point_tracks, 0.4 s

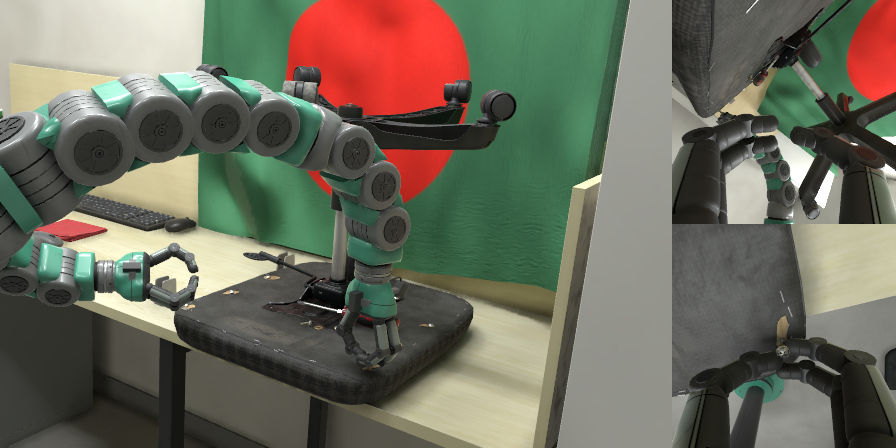R 48 230 1197, -7 97 25, 72 22 -66, 0, tips 0 -10 128, 12 9 133, -12 -1 127. L -253 95 1336, 97 1 23, -11 -86 50, 11, tips 0 15 130, 12 -13 131, -12 -14 131. Camera 591, 7 -97 -25
0: (370.0, 293.6, 1.168)
1: (359.6, 360.1, 1.204)
2: (368.6, 364.3, 1.190)
3: (0.000, -0.010, 0.128)
4: (0.012, 0.009, 0.133)
5: (-0.012, -0.001, 0.127)
10: (129.7, 275.3, 1.309)
11: (197.2, 267.2, 1.344)
12: (197.5, 282.3, 1.328)
13: (0.000, 0.015, 0.130)
14: (0.012, -0.013, 0.131)
15: (-0.012, -0.014, 0.131)

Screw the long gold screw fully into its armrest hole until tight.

0: (369.8, 291.4, 1.172)
1: (364.6, 357.3, 1.212)
2: (363.1, 362.3, 1.192)
3: (0.000, 0.000, 0.123)
4: (0.012, -0.005, 0.123)
5: (-0.012, -0.004, 0.125)
10: (129.7, 275.3, 1.309)
11: (197.3, 267.3, 1.344)
12: (197.5, 282.3, 1.328)
14: (0.012, -0.014, 0.131)
